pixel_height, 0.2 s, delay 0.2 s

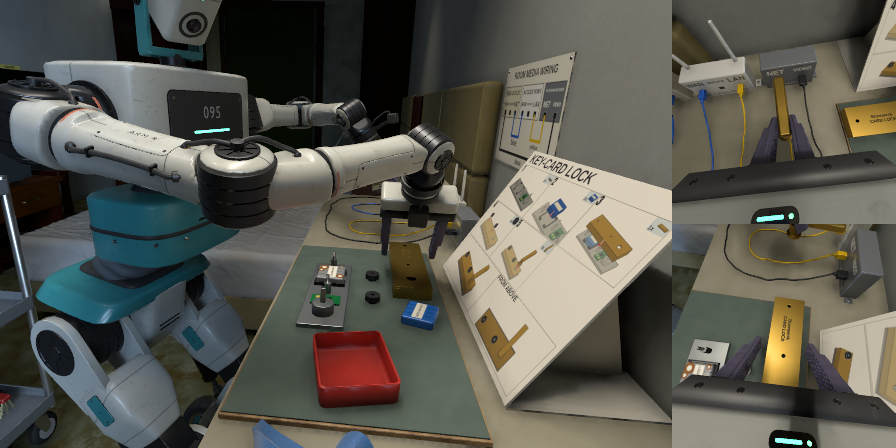R 158 281 741, 6 84 54, 99 0 -11, 84. L 185 240 1005, 57 82 -5, -9 0 -100, 21. Base. Camera 344, 1 30 95, 100 -4 0

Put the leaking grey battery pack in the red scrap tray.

R383239088500500500484 L402198104500500500490 B500500500
